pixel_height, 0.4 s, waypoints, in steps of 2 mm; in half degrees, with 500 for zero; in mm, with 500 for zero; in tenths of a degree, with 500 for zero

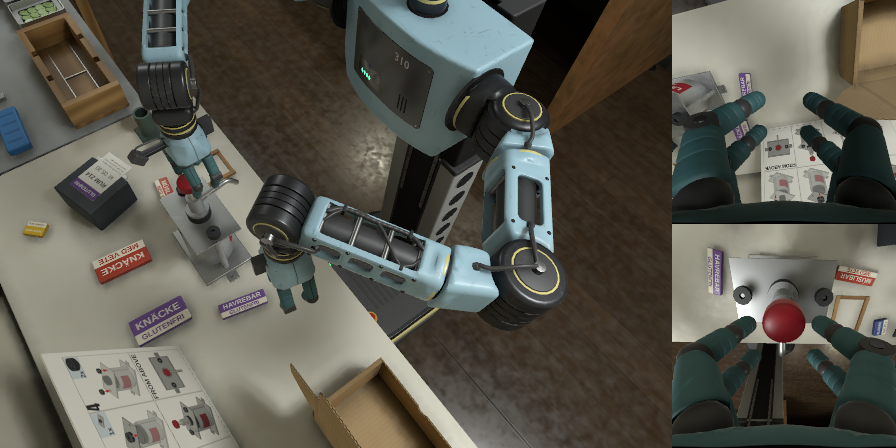R -231 732 530, -1 100 1, -63 -2 78, 49, tips 19 -32 131, 19 33 131, -19 32 131, -19 -32 131. L -49 718 310, 0 100 0, 42 0 -91, 33, tips 18 24 131, 19 -25 131, -19 -25 131, -19 25 131. Base. Camera 1839, 3 86 51, 100 -3 0

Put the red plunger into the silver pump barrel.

R190148573500500500499t500500500i500500500m500500500r500500500 L289284560500500500499t501500500i500500500m500500500r500500500
